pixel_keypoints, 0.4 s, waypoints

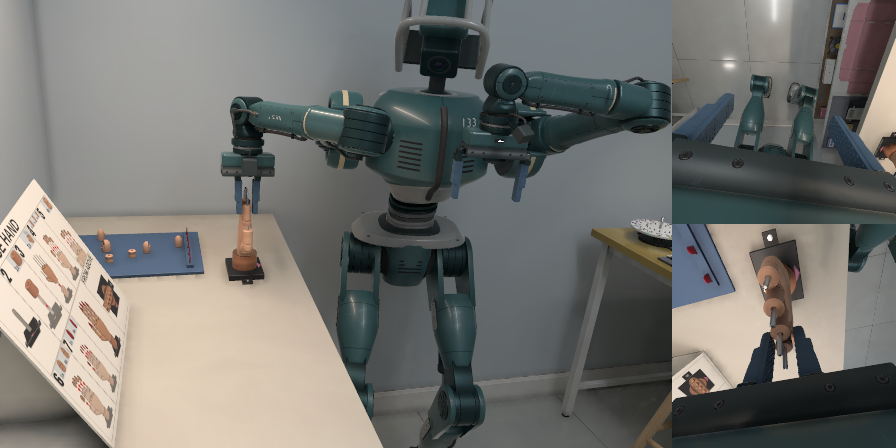R -195 -35 1270, -5 97 23, 96 -1 27, 23. L 286 -59 1109, -7 94 34, -100 -5 -8, 110. Base. Camera 586, 7 -94 -34

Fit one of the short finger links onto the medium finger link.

R411387498400469497422469498 B500500500
